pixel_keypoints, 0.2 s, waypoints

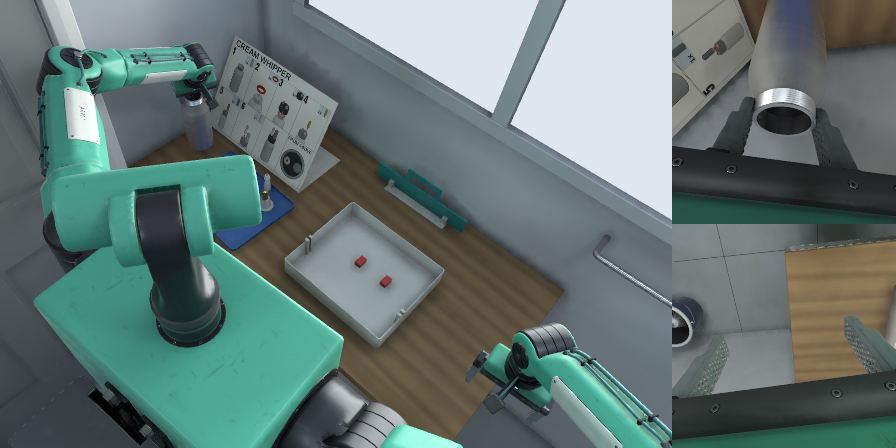R 297 312 980, -7 59 80, -79 -52 31, 110. L -407 -363 1537, -28 19 94, -88 33 -33, 54. Base. Camera 1270, 7 -59 -80

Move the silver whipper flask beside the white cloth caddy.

R685719500694790500631722500 L365289474352322476374312475 B500500500
